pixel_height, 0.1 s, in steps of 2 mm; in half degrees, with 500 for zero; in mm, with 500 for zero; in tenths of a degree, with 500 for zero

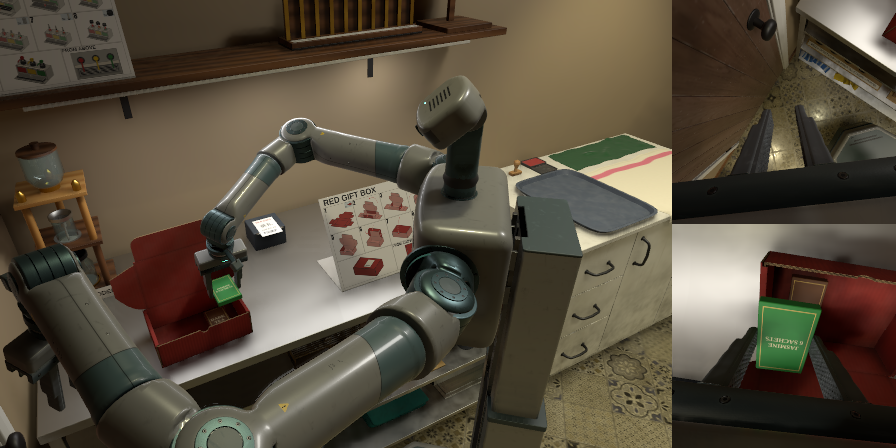R -342 882 1109, -14 95 27, -87 1 -49, 69. L -447 632 538, -24 97 9, 38 0 93, 30. Base. Camera 1871, -1 52 85, 100 3 0

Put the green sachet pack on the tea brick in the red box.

R215301474500499502498 L066391620500500500500 B500500500
